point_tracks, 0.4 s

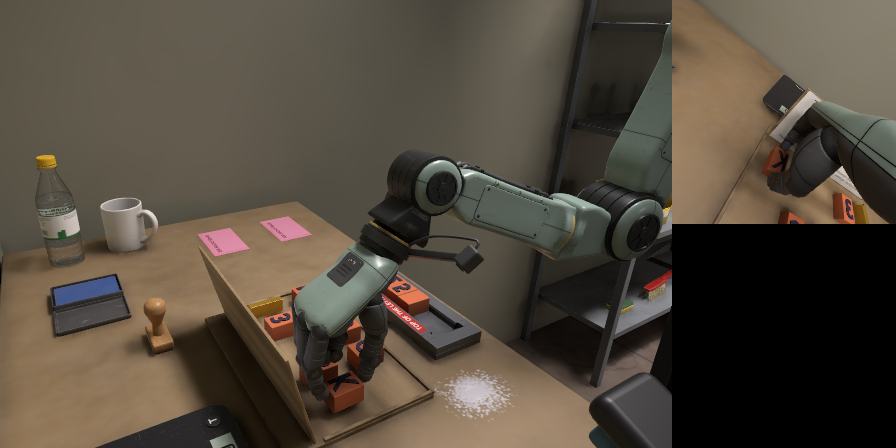R 5 190 605, -2 92 39, -86 18 -47, 27, tips 19 21 149, 20 82 151, 8 52 89, -14 49 80. Camera 464, 1 -92 -39
0: (341.0, 293.7, 0.559)
1: (355.1, 372.2, 0.616)
2: (322.1, 384.9, 0.594)
3: (0.019, 0.021, 0.149)
4: (0.020, 0.082, 0.151)
5: (0.008, 0.052, 0.089)
6: (-0.014, 0.049, 0.080)

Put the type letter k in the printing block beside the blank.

0: (372.8, 251.6, 0.595)
1: (377.8, 331.3, 0.649)
2: (359.2, 337.8, 0.635)
3: (0.021, 0.038, 0.146)
4: (0.022, 0.070, 0.147)
5: (0.008, 0.052, 0.086)
6: (-0.014, 0.049, 0.076)
